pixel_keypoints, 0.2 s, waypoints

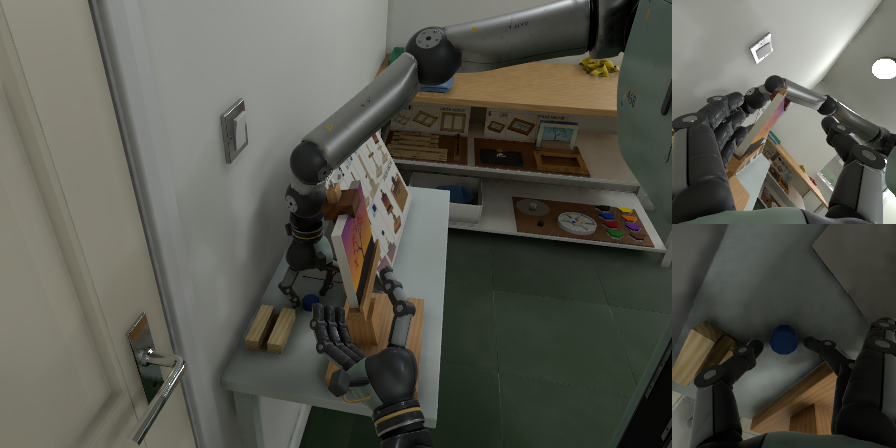R -54 147 1057, 0 84 54, 84 -29 45, 47, tips 0 -34 145, 23 98 133, 0 31 146, -23 103 129. L 30 102 692, -28 -82 50, 71 -53 -47, 90, tips 0 55 145, 23 -53 147, 0 -53 147, -23 -52 147. Base. Camera 727, 0 -84 -54

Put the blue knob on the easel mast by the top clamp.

R471539505460616506485601503t500500500i500505496m500499500r500499501 L549737499552580498492637501t500500500i500500500m500500500r500500500 B500500500
